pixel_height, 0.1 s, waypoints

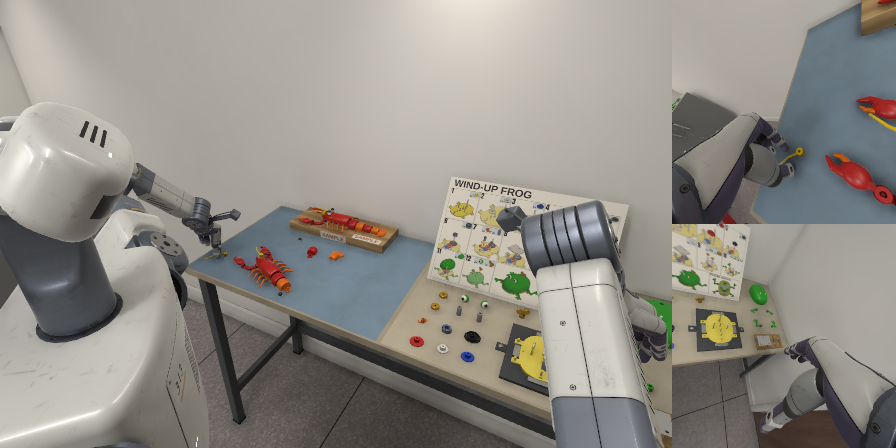R 314 396 364, 0 100 0, 96 0 29, 96, tips 15 -12 123, 21 106 124, 4 106 125, -13 107 122, -28 104 102. L -407 670 1069, 0 100 0, 17 0 -99, 8, tips 15 -30 125, 15 -63 125, 6 -44 74, -10 -40 66, -21 -39 59. Base. Camera 685, -2 48 88, 100 3 0

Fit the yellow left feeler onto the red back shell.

R587351289 L217251016500500500492t500494500i500504500m500500499r500500499l499500500 B500500500
